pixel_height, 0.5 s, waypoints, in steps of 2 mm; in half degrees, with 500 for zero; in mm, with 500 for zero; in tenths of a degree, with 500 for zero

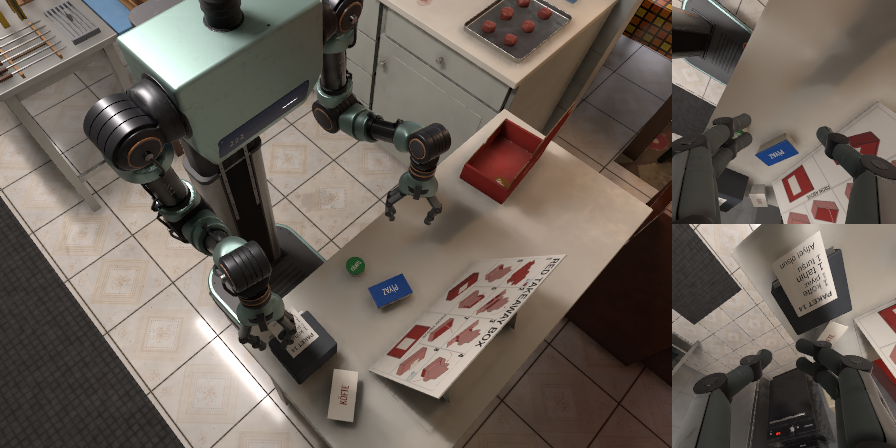R -119 993 282, 12 95 -29, 96 -4 26, 25, tips 0 -22 146, 12 21 147, -12 21 147. L 199 1045 615, -4 98 -20, 98 0 -22, 71, tips 0 45 145, 12 -44 146, -12 -43 146. Base. Camera 2024, 1 87 49, 100 -1 0

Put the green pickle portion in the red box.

R271340516500500500499t500500500i500500500m500500500 L410215489500500500501t500500500i500500500m500500500 B434433383
